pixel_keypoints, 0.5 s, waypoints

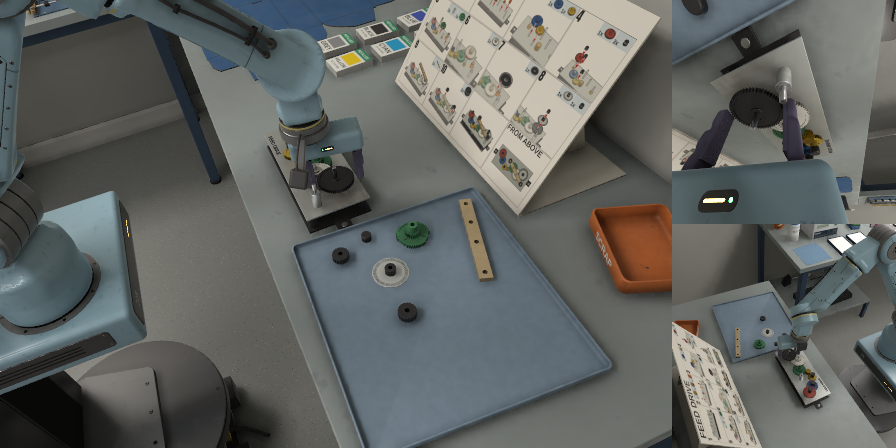R -31 -69 793, 14 67 73, -98 21 -2, 61. Base. Camera 589, -12 -67 -73

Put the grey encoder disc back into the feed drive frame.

R463325489505415491450433490 B500500500
